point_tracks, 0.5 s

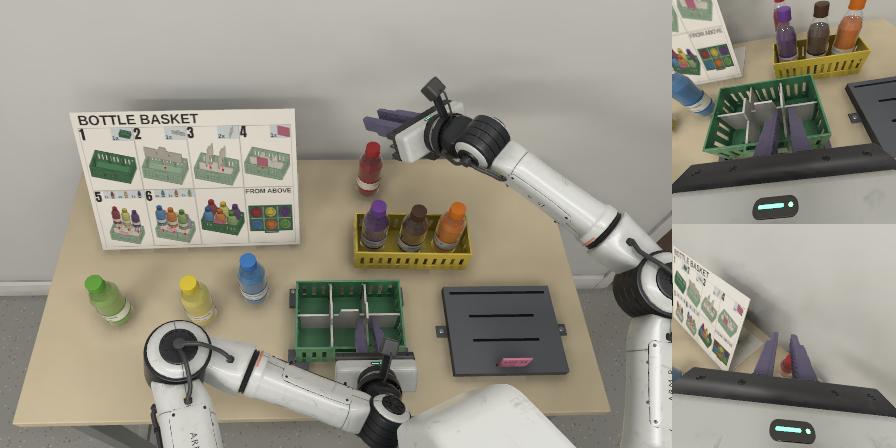R 76 -191 968, -52 -28 80, 79 -51 34, 22. L 58 191 985, -4 -35 94, 100 -1 4, 17. Base. Camera 1812, 3 -52 -85
0: (418.8, 128.0, 0.871)
1: (367.3, 124.1, 0.961)
2: (385.0, 113.9, 0.975)
10: (373.0, 363.6, 0.873)
11: (376.1, 325.2, 0.986)
12: (356.2, 325.5, 0.985)
base: (0.000, 0.000, 0.000)

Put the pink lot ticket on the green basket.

0: (418.9, 128.0, 0.871)
1: (367.4, 124.0, 0.960)
2: (385.1, 113.8, 0.975)
10: (373.2, 361.9, 0.858)
11: (379.4, 322.8, 0.971)
12: (354.4, 323.0, 0.970)
